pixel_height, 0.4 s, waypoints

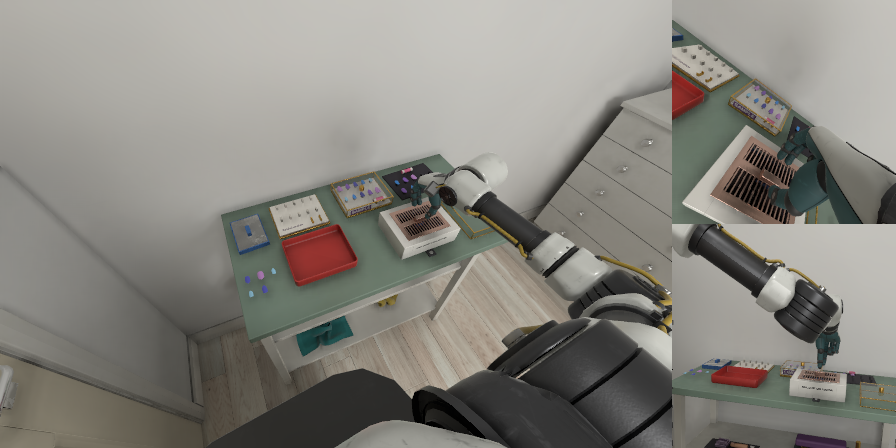R 238 587 550, -3 100 -2, -38 0 93, 37, tips 15 21 124, 24 73 125, 6 73 125, -10 40 66, -22 39 60. Base. Camera 691, 0 77 64, 100 0 0

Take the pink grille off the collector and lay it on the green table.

R421209098500500500492t500505500i500495500m500495500r500500499l500500499
